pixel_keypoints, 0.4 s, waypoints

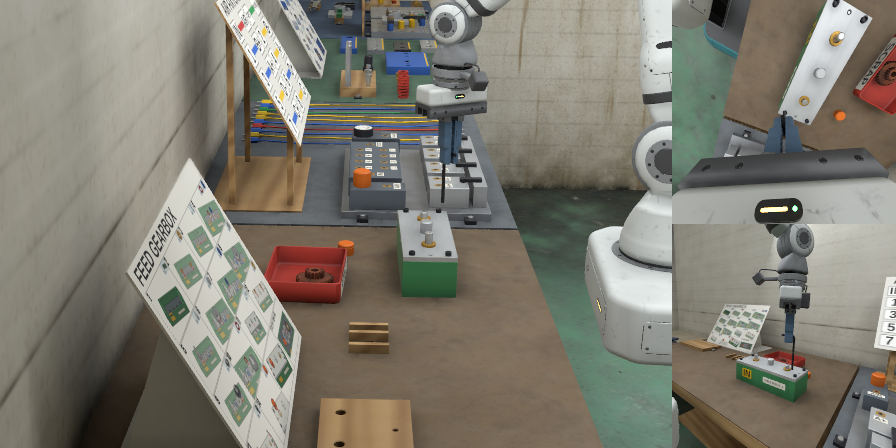R 189 -113 1871, -1 95 33, -89 14 -43, 4. Base. Camera 672, 1 -95 -33

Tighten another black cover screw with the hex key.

R610294505612398504602401505 B500500500
